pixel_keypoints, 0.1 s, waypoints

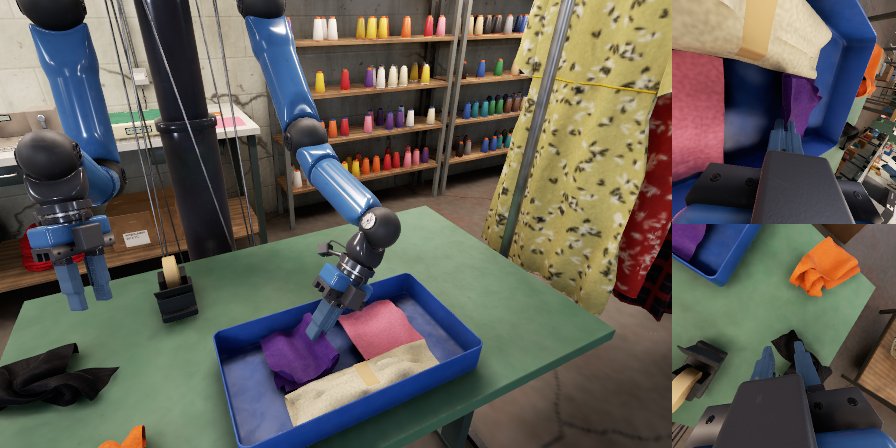R -386 116 582, 16 97 16, -37 21 -91, 30. L -36 198 677, -52 86 5, -71 -39 -59, 3. Base. Camera 548, -1 -87 -49

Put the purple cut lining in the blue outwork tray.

R234497499270599500240618500 L517580509479659508490665513 B500500500
